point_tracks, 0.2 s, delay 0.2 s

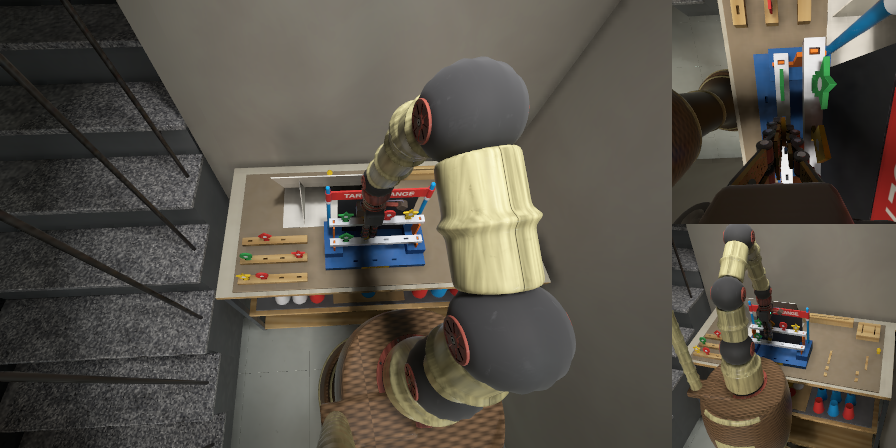R 105 26 971, 0 48 88, -4 -88 48, 5. Base. Camera 1036, 0 -48 -88
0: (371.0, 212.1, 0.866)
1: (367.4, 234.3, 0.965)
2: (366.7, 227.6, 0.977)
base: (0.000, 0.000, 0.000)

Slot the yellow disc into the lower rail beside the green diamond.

0: (371.0, 213.1, 0.871)
1: (367.4, 234.4, 0.972)
2: (366.8, 229.0, 0.981)
